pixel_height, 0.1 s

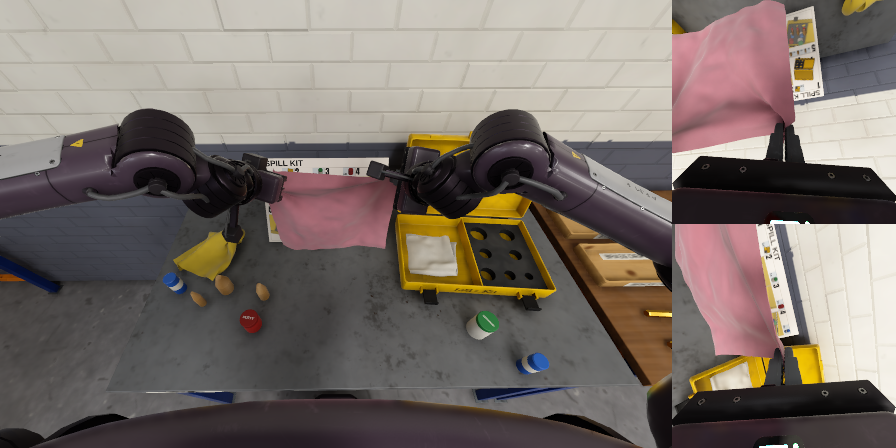R 128 370 417, -12 61 79, 15 -77 62, 2. L -137 369 417, 12 61 78, -95 -15 27, 3. Base. Head 0 52. Camera 797, 0 79 62, 100 0 0

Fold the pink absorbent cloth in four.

R395176427500500500498 L270176428500500500502 B500500500
